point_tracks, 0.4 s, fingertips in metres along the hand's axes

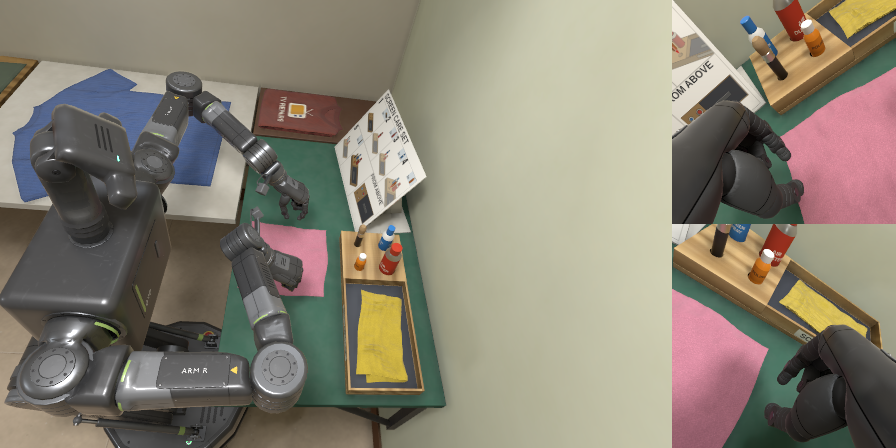R -134 144 1002, -15 53 83, 99 10 11, 11, tips 15 29 125, 15 66 126, 7 43 74, -10 40 66, -22 39 60. L -130 -24 1138, -16 69 71, -99 -11 -11, 11, tips 15 -28 125, 15 -65 125, 7 -43 74, -10 -40 66, -21 -39 60. Base. Camera 1002, 15 -61 -78
0: (287.3, 256.3, 0.903)
1: (279.5, 276.2, 1.001)
2: (291.1, 277.2, 1.004)
3 thumb: (0.015, 0.029, 0.125)
4 index: (0.015, 0.066, 0.126)
5 middle: (0.007, 0.043, 0.074)
6 ring: (-0.010, 0.040, 0.066)
7 little: (-0.022, 0.039, 0.060)
10: (295.7, 185.1, 1.053)
11: (287.4, 214.5, 1.136)
12: (297.6, 215.6, 1.139)
13 thumb: (0.015, -0.028, 0.125)
14 index: (0.015, -0.065, 0.125)
15 middle: (0.007, -0.043, 0.074)
16 ring: (-0.010, -0.040, 0.066)
17 little: (-0.021, -0.039, 0.060)
base: (0.000, 0.000, 0.000)

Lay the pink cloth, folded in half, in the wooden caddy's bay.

0: (282.7, 247.6, 0.916)
1: (275.3, 267.9, 1.015)
2: (286.9, 269.0, 1.018)
5 middle: (0.006, 0.043, 0.074)
7 little: (-0.021, 0.039, 0.060)
10: (292.5, 178.0, 1.068)
11: (284.5, 207.5, 1.151)
12: (294.6, 208.6, 1.154)
13 thumb: (0.015, -0.028, 0.124)
15 middle: (0.007, -0.043, 0.075)
16 ring: (-0.010, -0.041, 0.066)
